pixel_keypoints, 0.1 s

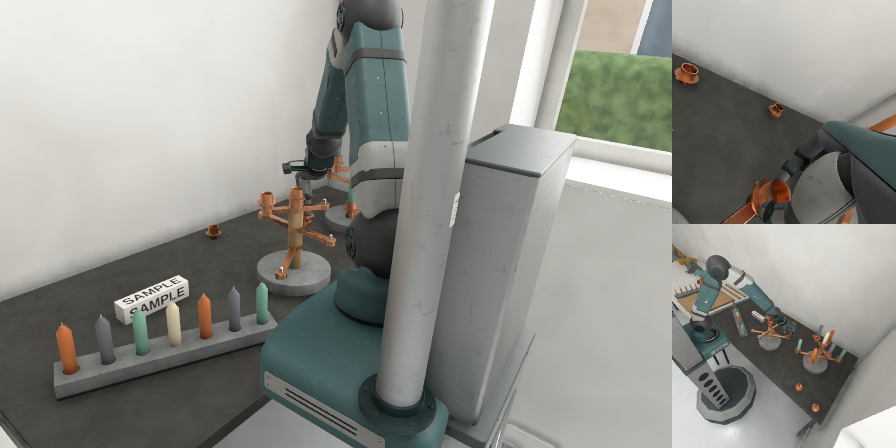R -81 -42 1209, -3 91 41, -30 -40 87, 13, tips 15 27 124, 16 64 125, 6 45 63. Base. Camera 1342, 7 -91 -40

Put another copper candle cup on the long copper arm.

R468409500469476504468472495t501506499i500495499m500500500 B500500500
